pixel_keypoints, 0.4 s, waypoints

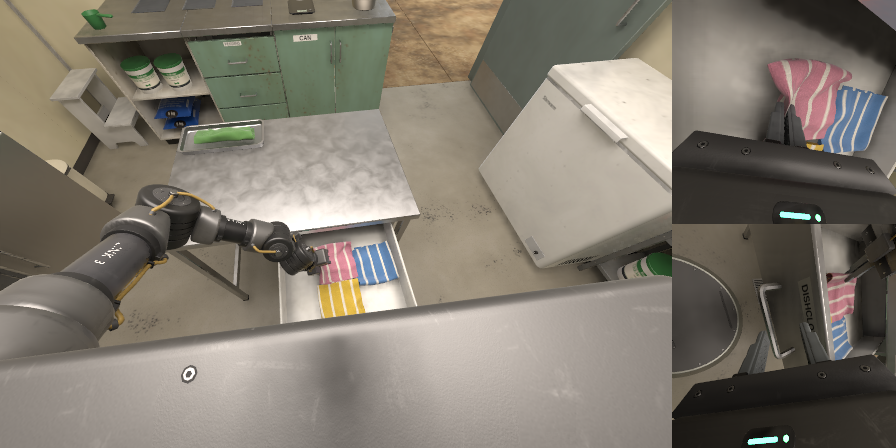R 70 364 660, -35 -17 92, -12 -97 -23, 44. L -52 135 836, 27 21 94, 94 -29 -20, 3. Base. Head -7 60. Camera 1535, 0 -50 -87

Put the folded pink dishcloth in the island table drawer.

R547744500 L464557519479559517476561515 B500500500
